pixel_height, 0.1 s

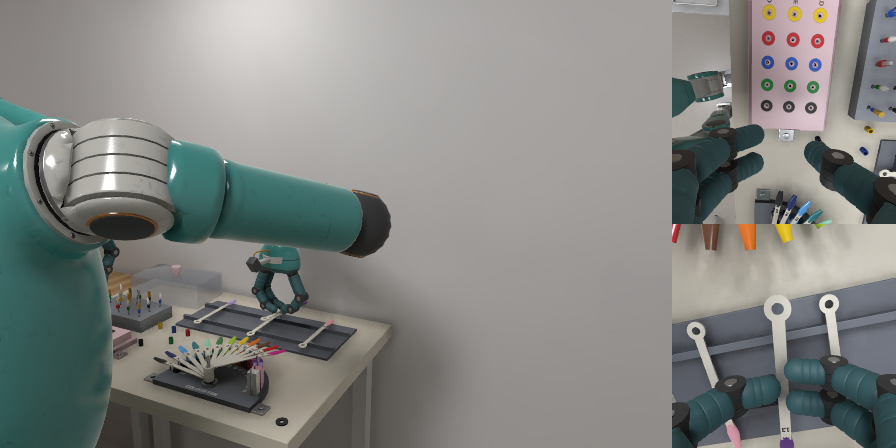R -104 419 989, 1 100 -2, -84 2 55, 2, tips 0 -11 130, 12 8 131, -12 8 131. L -439 331 916, -1 100 1, 42 0 91, 29, tips 0 24 146, 12 -22 147, -12 -22 147. Base. Camera 474, 0 23 97, 100 -1 0

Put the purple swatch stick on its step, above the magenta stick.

R271313071500526500498t500504498i500497499m500497499 L091280143t500501499i500500500m500500500
